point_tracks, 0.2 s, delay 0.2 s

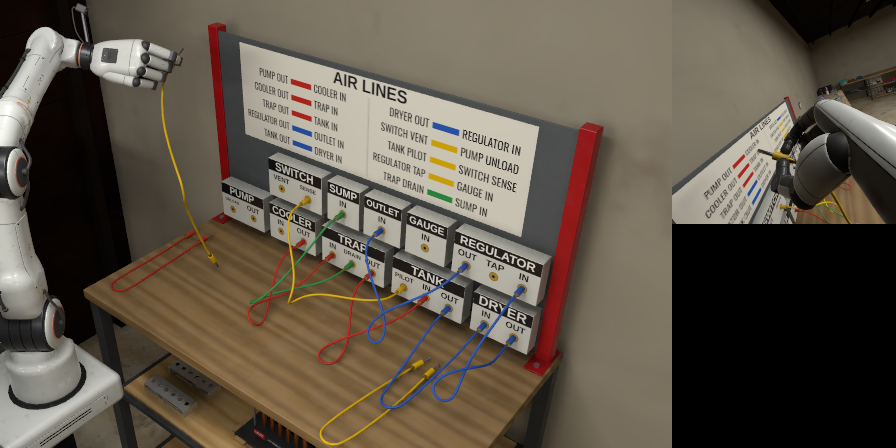R -390 -387 1783, 72 11 69, 68 10 -73, 0, tips 25 52 154, 27 80 157, 9 64 89, -14 61 79, -31 59 72. Base. Camera 1251, 0 -85 -53
0: (130.6, 51.6, 1.700)
1: (173.2, 65.1, 1.790)
2: (177.4, 64.6, 1.776)
3: (0.025, 0.052, 0.154)
4: (0.027, 0.080, 0.157)
5: (0.009, 0.064, 0.089)
6: (-0.014, 0.061, 0.079)
7: (-0.031, 0.059, 0.072)
base: (0.000, 0.000, 0.000)

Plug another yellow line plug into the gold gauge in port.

0: (127.8, 20.9, 1.616)
1: (171.4, 30.8, 1.710)
2: (176.2, 31.2, 1.697)
3: (0.028, 0.066, 0.148)
4: (0.029, 0.067, 0.149)
6: (-0.015, 0.061, 0.079)
7: (-0.030, 0.059, 0.073)
